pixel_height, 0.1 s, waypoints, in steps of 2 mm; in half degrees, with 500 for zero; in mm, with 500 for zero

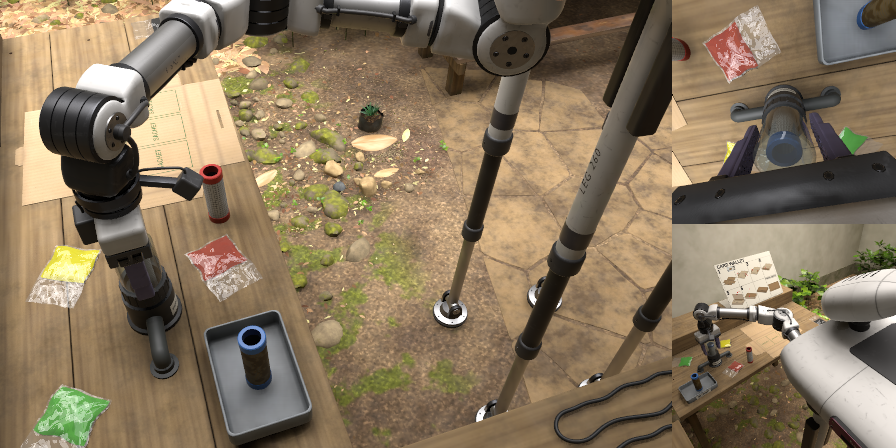R -241 618 481, 0 100 0, 37 0 -93, 63. Camera 1517, 0 75 67, 100 0 0

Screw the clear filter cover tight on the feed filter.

R138267449500500500477
